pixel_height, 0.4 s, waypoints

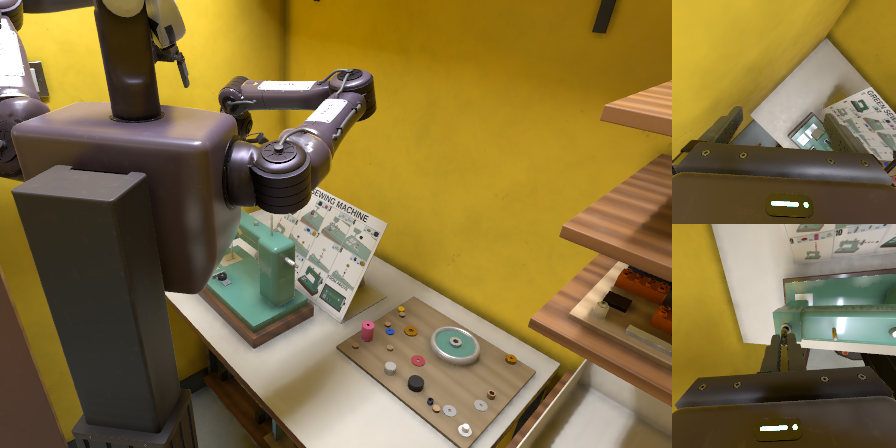R -272 519 1121, -20 95 22, 65 30 -70, 9. L -457 269 1257, 5 92 38, 99 -1 -11, 110. Base. Camera 822, 3 48 88, 100 -6 0

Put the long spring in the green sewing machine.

R226189297499500498492 L164080553 B500500500
